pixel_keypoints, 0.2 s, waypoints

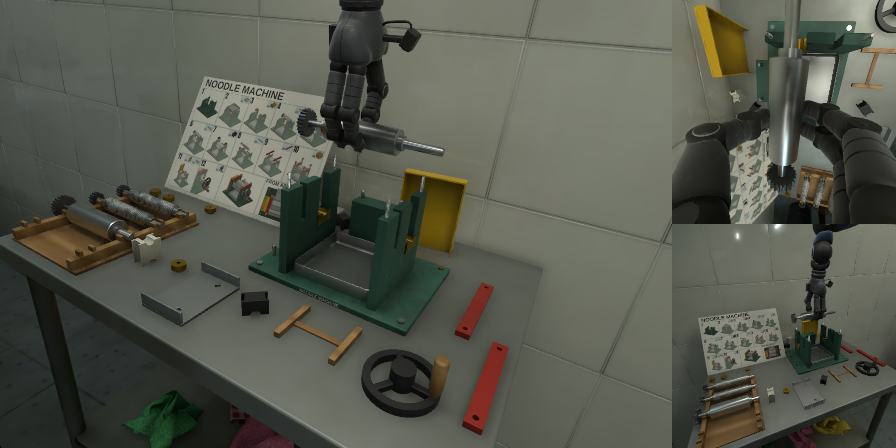R 38 -150 665, 2 82 57, -52 50 -70, 34, tips 0 -27 176, 15 30 178, -15 30 178. Camera 1193, 8 -91 -42

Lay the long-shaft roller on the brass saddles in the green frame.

R528296534532397523521411540t500530487i500474491m500475492
